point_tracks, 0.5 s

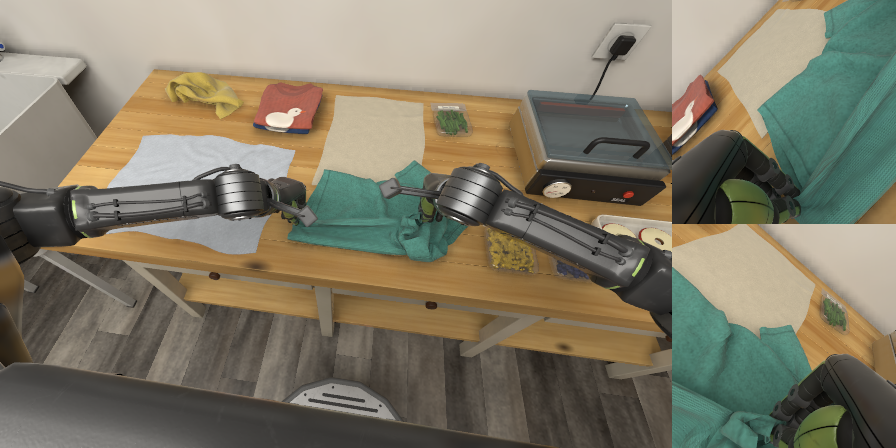R 180 -17 635, 1 55 84, 18 -82 54, 0, tips 15 43 124, 22 54 127, 5 43 123, -12 47 122, -27 49 109. L -87 -10 675, 1 56 83, -38 77 -51, 0, tips 17 -45 125, 21 -57 127, 4 -45 125, -12 -47 122, -28 -49 110. Base. Head 8 56. Camera 1427, 0 -55 -83
0: (440.3, 174.2, 0.535)
1: (424.2, 218.6, 0.629)
2: (424.5, 210.6, 0.640)
3: (0.015, 0.043, 0.124)
4: (0.022, 0.054, 0.127)
5: (0.005, 0.043, 0.123)
6: (-0.012, 0.047, 0.122)
7: (-0.027, 0.049, 0.109)
10: (286.5, 181.0, 0.576)
11: (292.2, 221.9, 0.670)
12: (296.4, 214.8, 0.681)
13: (0.017, -0.045, 0.125)
14: (0.021, -0.057, 0.127)
15: (0.004, -0.045, 0.125)
16: (-0.012, -0.047, 0.122)
17: (-0.028, -0.049, 0.110)
base: (0.000, 0.000, 0.000)
head: (0.141, 0.977)

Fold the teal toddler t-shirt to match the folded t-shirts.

0: (442.5, 166.5, 0.543)
1: (425.9, 211.5, 0.638)
2: (426.6, 203.7, 0.649)
3: (0.021, 0.083, 0.098)
4: (0.018, 0.025, 0.112)
5: (0.005, 0.035, 0.118)
10: (286.5, 181.0, 0.576)
11: (292.2, 221.9, 0.670)
12: (296.3, 214.8, 0.681)
13: (0.021, -0.087, 0.097)
14: (0.019, -0.027, 0.113)
15: (0.005, -0.034, 0.118)
16: (-0.012, -0.048, 0.122)
17: (-0.028, -0.049, 0.109)
head: (0.139, 0.976)
